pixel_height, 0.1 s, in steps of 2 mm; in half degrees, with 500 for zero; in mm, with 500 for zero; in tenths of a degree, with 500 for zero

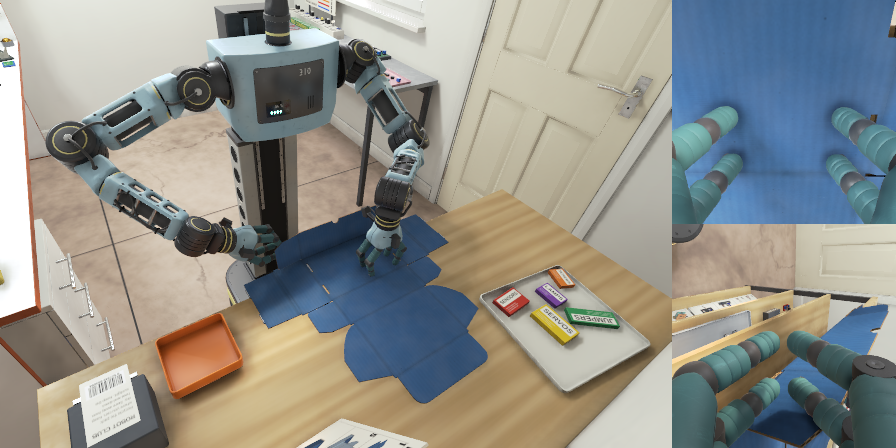R -119 695 691, 70 55 45, 46 -83 30, 4, tips 18 -10 131, 19 10 131, -19 10 132, -19 -11 131. L 153 715 672, 0 100 0, 85 0 53, 60, tips 19 39 131, 19 -38 131, -19 -38 131, -19 39 131. Base. Camera 1513, 4 66 75, 100 -5 0

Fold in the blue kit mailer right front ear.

R281255409501501500501t500499500i500501501m500500500r500500500 L378263394500500500498t499498500i500500500m500501501r500498500 B500500500
